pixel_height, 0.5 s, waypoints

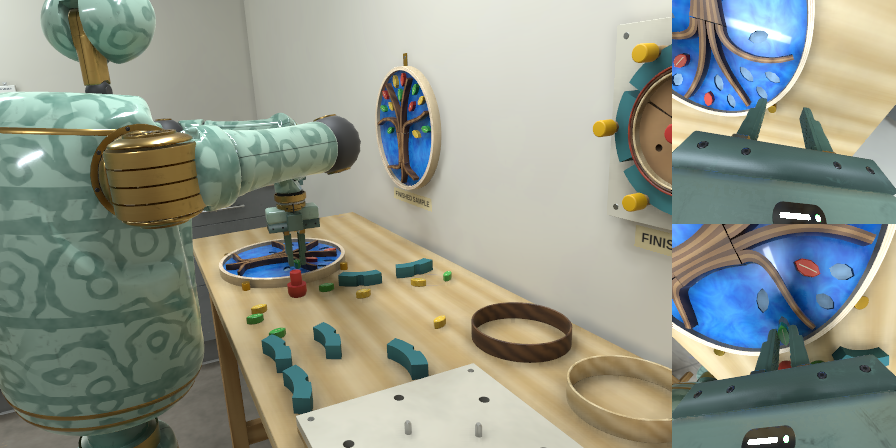R -117 372 1103, 0 100 -1, 97 0 23, 15. L -144 316 1350, 0 100 0, -36 0 93, 48. Base. Camera 416, -2 26 97, 100 8 0

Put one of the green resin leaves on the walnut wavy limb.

R297265029500500500485 L290209100500500500500 B500500500
